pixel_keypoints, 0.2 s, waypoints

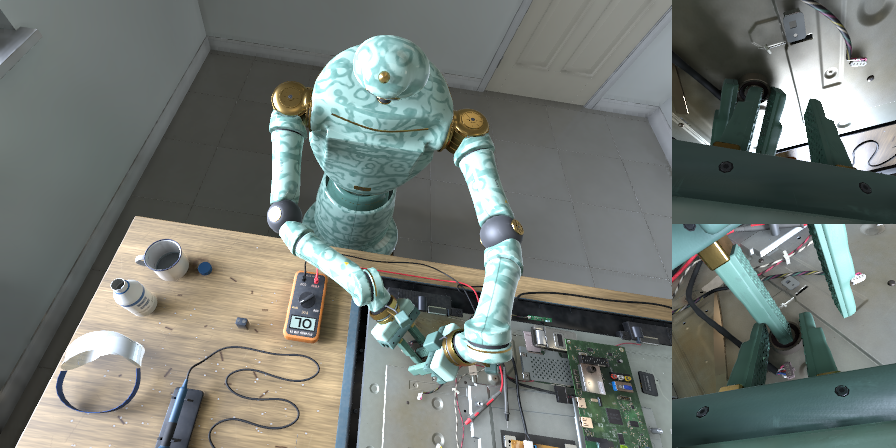R 198 302 805, 63 77 14, -65 61 -45, 28. L 189 313 782, -42 49 76, -50 57 -65, 40. Camera 878, 8 -51 -86

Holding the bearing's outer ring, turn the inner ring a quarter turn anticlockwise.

R552635503587681501577700506 L617683509580725498586686507
